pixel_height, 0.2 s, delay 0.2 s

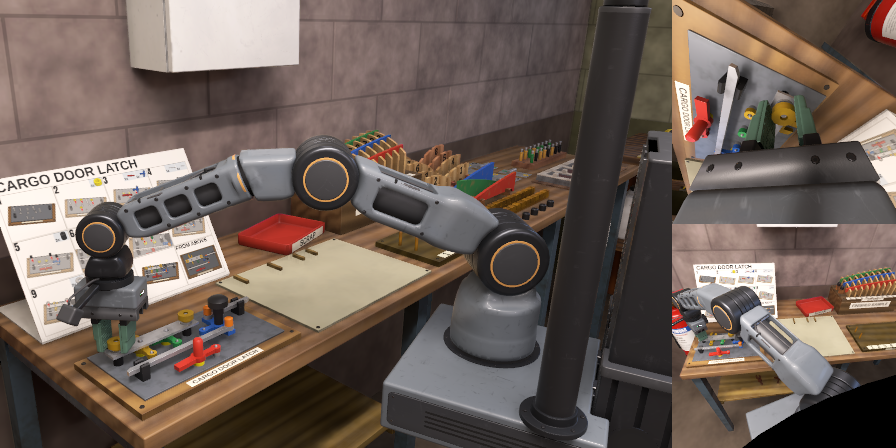R -335 509 865, 0 100 -1, -100 0 6, 27. Base. Camera 562, 1 33 94, 100 -3 0

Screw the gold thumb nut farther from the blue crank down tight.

R115340053500599500473 B500500500
